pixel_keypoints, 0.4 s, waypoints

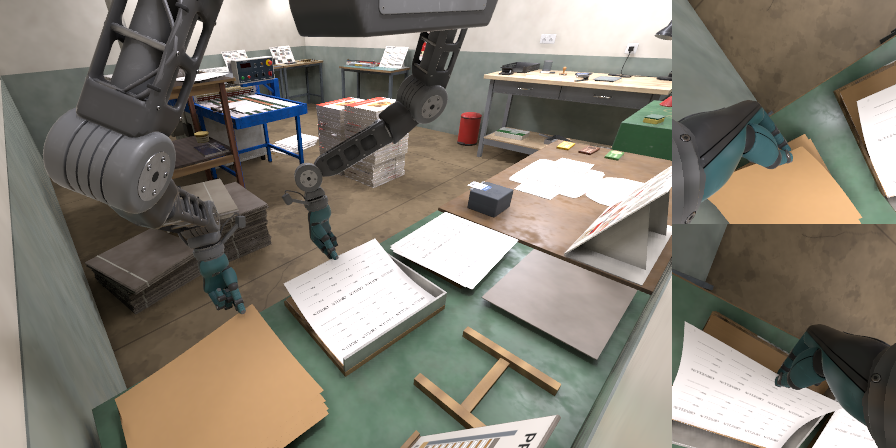R -7 87 924, 52 80 -30, -21 46 86, 0, tips 15 40 126, 16 54 126, 7 44 66, -10 41 59. L -216 194 775, 56 79 -26, 39 -52 -76, 0, tips 15 -40 125, 17 -52 126, 7 -44 68, -10 -41 60. Base. Camera 1465, -4 -86 -51

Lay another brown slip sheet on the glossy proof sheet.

R476511523498562525497565525t500510497i501490497m500500501r500500500 L379558507404619504402625510t500493498i501507498m500500498r500499499 B500500500
